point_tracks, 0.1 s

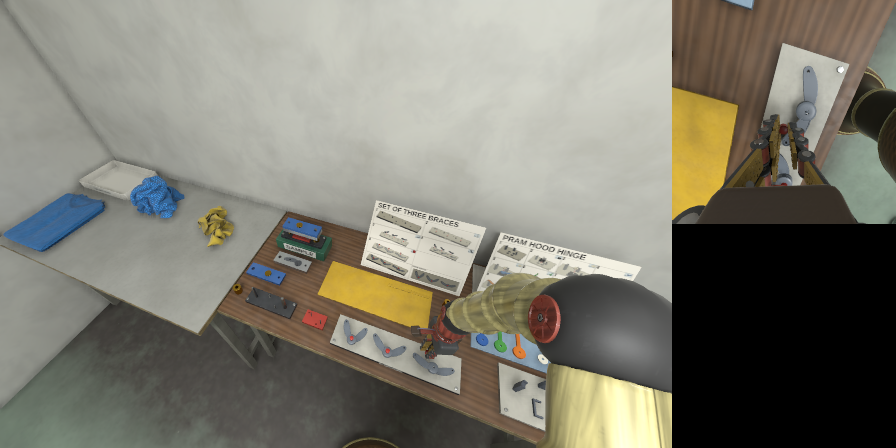R 304 417 845, 0 67 74, -4 74 -67, 11. Base. Camera 976, 0 -68 -73
0: (438.9, 337.8, 0.756)
1: (426.9, 345.2, 0.856)
2: (428.8, 355.4, 0.835)
base: (0.000, 0.000, 0.000)

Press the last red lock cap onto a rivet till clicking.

0: (445.8, 349.0, 0.738)
1: (433.4, 357.5, 0.833)
2: (434.5, 364.4, 0.820)
